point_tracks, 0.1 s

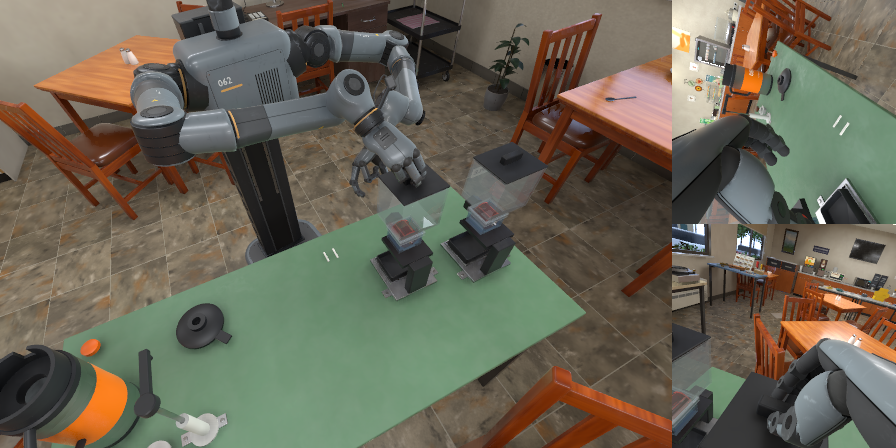R 171 -109 690, 49 52 70, 39 59 -71, 11, tips 17 31 123, 25 59 125, 6 58 124, -14 43 56. L 106 -107 895, 30 90 31, 89 -39 25, 71, tips 17 -3 124, 28 -90 125, 6 -90 124, -13 -40 66. Base. Camera 840, -7 -65 -76
0: (393.5, 134.1, 0.605)
1: (409.3, 170.0, 0.701)
2: (417.3, 176.8, 0.679)
3: (0.017, 0.031, 0.123)
4: (0.025, 0.059, 0.125)
5: (0.006, 0.058, 0.124)
6: (-0.014, 0.043, 0.056)
10: (360.6, 144.0, 0.858)
11: (386.0, 179.7, 0.906)
12: (358.6, 191.1, 0.884)
13: (0.017, -0.003, 0.124)
14: (0.028, -0.090, 0.125)
15: (0.006, -0.090, 0.124)
16: (-0.013, -0.040, 0.066)
base: (0.000, 0.000, 0.000)

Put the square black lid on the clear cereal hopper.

0: (393.6, 134.8, 0.608)
1: (410.7, 171.7, 0.699)
2: (415.9, 176.1, 0.685)
3: (0.019, 0.047, 0.118)
4: (0.024, 0.050, 0.122)
5: (0.006, 0.052, 0.122)
6: (-0.013, 0.043, 0.056)
10: (360.6, 143.9, 0.858)
11: (386.0, 179.6, 0.907)
12: (358.5, 191.1, 0.884)
13: (0.017, -0.002, 0.124)
14: (0.027, -0.090, 0.125)
16: (-0.013, -0.041, 0.066)
base: (0.000, 0.000, 0.001)
